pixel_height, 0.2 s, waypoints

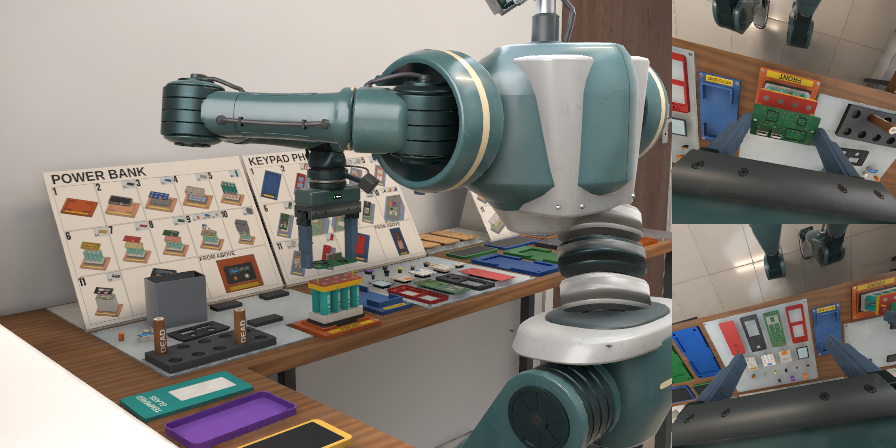R 197 186 1446, 0 100 0, -76 0 -65, 110. L -17 287 1292, 0 100 0, -76 0 -65, 86. Base. Camera 402, 0 17 98, 100 2 0

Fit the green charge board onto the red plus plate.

R441184217 L331258113500500500494 B500500500
